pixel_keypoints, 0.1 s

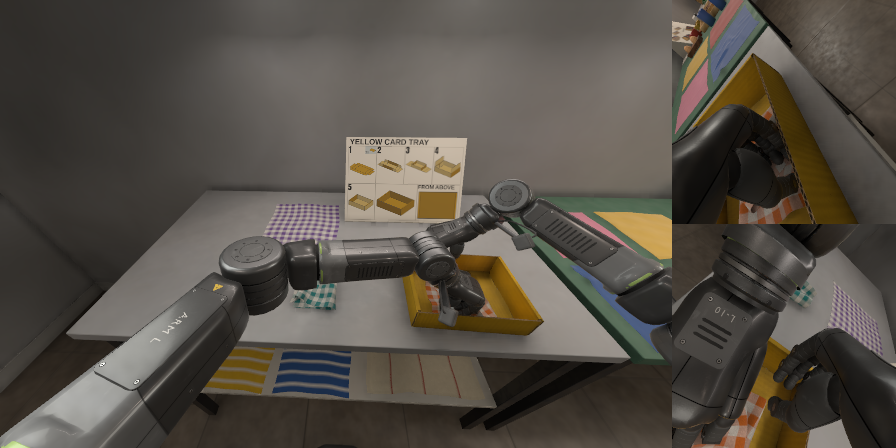R 250 106 569, 0 78 62, -100 -5 6, 16, tips 15 31 124, 21 62 125, 4 62 126, -13 63 121, -28 65 110. L 279 208 537, 3 69 72, -100 -4 8, 17, tips 15 -31 125, 20 -62 125, 4 -63 125, -13 -64 122, -28 -65 109. Base. Head 2 34. Camera 1356, 0 -78 -62

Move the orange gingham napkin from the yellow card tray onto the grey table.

R611507500606561500589560501t500500500i500500500m500500499r500501500l500501500 L638593501607628502626630501t500499499i501494502m500500500r500500500l500500500 B500500500 E499500
